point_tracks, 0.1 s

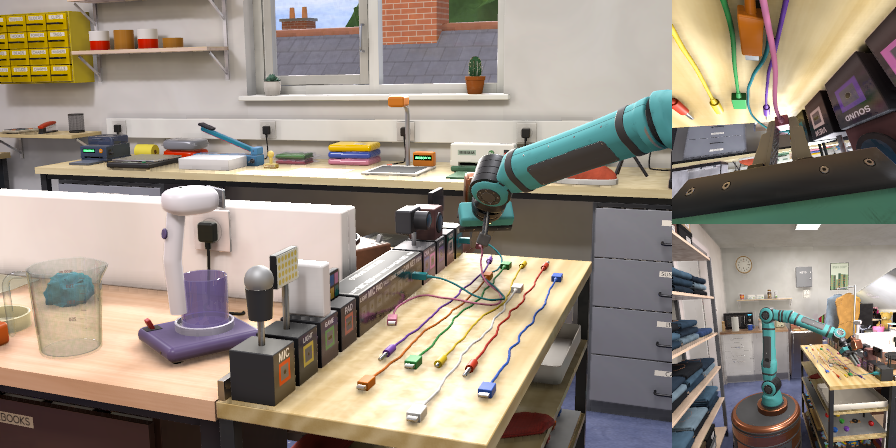R 317 38 1877, 1 56 83, -100 3 -1, 16. Base. Camera 471, -3 -98 -19
0: (485.8, 209.1, 1.778)
1: (486.2, 240.0, 1.877)
2: (470.1, 240.5, 1.877)
base: (0.000, 0.000, 0.000)

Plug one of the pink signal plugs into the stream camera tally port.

0: (494.9, 207.2, 1.770)
1: (481.8, 238.4, 1.870)
2: (473.4, 239.1, 1.865)
